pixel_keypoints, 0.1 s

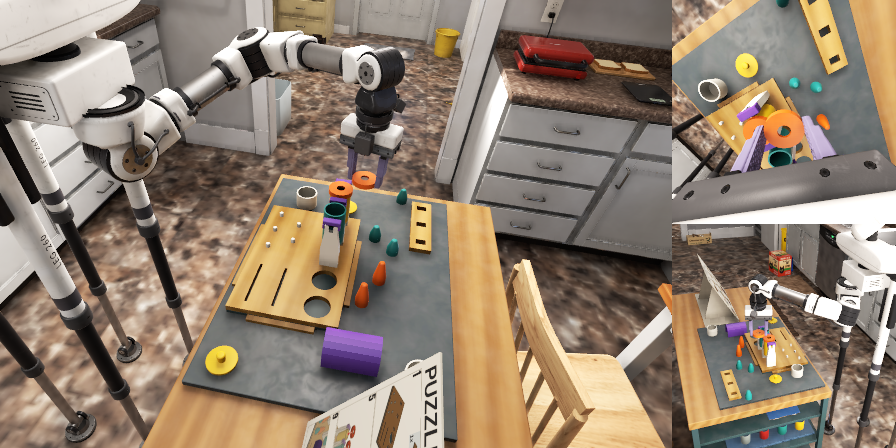R 61 -98 842, -7 75 66, 90 34 -29, 50. Base. Camera 672, 7 -75 -66

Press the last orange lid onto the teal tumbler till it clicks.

R518359459498435456527445468
